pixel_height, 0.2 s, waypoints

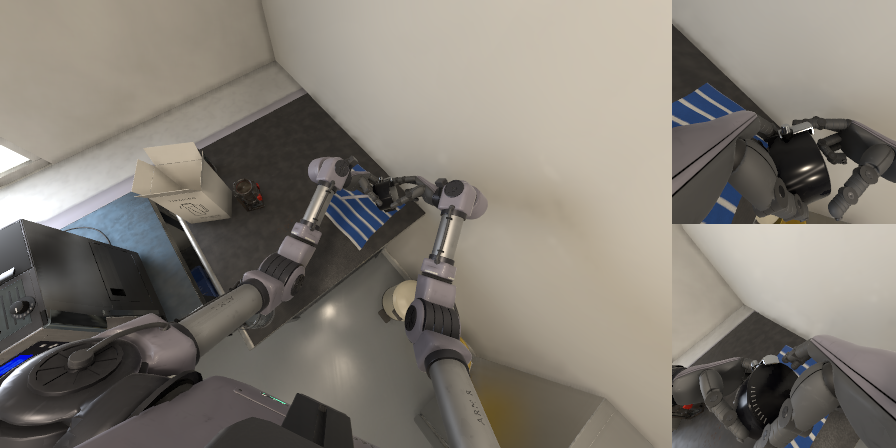R 194 651 362, -84 54 -1, 21 34 92, 96, tips 15 -12 123, 26 105 124, 5 106 125, -11 40 66, -27 38 60. L 152 668 364, 76 36 -54, -32 -53 -79, 86, tips 14 0 125, 25 -101 126, 5 -101 125, -15 -96 122, -38 -94 107. Base. Head 21 69. Camera 909, 0 93 36, 100 0 0

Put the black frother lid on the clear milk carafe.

R392193253500500500500t500500500r500500500l500500500 L380194241500500500485t505449492i498528503m499521500r500500500l500500500 B500500500
